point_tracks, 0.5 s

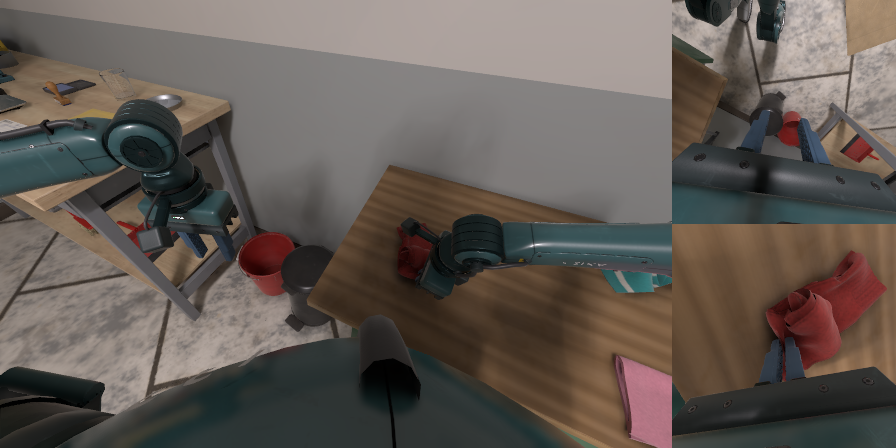R 186 114 540, -5 43 90, 49 -78 40, 6. L -206 46 428, 0 68 74, -99 -9 8, 40. Base. Camera 1294, 0 -68 -73
0: (447.0, 259.3, 0.432)
1: (419.7, 281.5, 0.535)
2: (424.0, 270.8, 0.545)
10: (182.5, 196.8, 0.340)
11: (196.9, 248.3, 0.431)
12: (230.7, 251.8, 0.426)
base: (0.000, 0.000, 0.000)

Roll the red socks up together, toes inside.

0: (451.2, 281.8, 0.398)
1: (421.8, 299.6, 0.502)
2: (425.2, 290.7, 0.510)
10: (183.0, 196.6, 0.341)
11: (197.3, 248.2, 0.431)
12: (231.1, 251.7, 0.426)
